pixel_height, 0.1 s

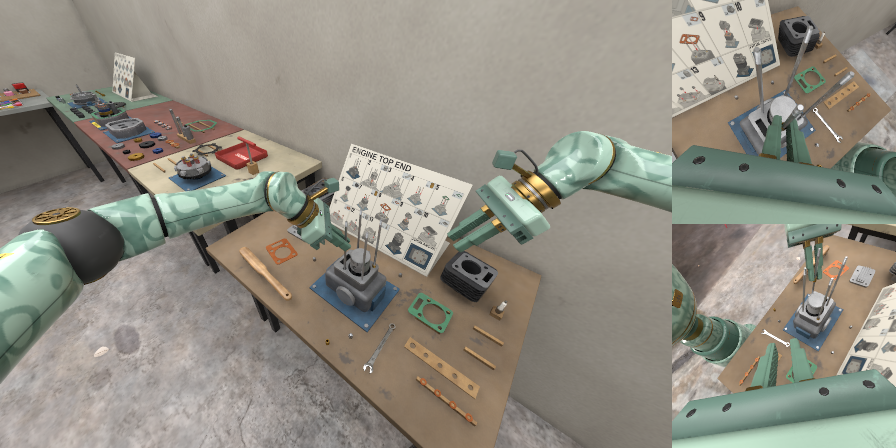R 229 331 332, -66 75 -3, -7 -2 100, 19. L 20 433 423, 66 75 6, 8 0 -100, 9. Base. Head 0 41. Camera 640, 0 66 75, 100 0 0

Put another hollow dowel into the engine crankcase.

R458239309 L343251174500500500491 B500500500
